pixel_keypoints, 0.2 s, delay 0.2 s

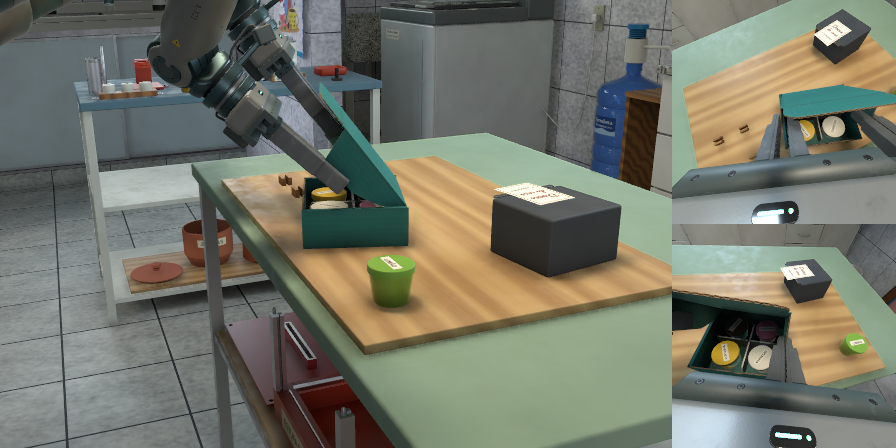R 1 -57 1015, 75 62 22, 2 32 -95, 1. L -6 -147 1149, 62 74 26, 2 32 -95, 13. Base. Camera 377, -2 -95 -32

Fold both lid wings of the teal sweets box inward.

R431348500500432498500437502 L439247499490346499490339499 B500500500
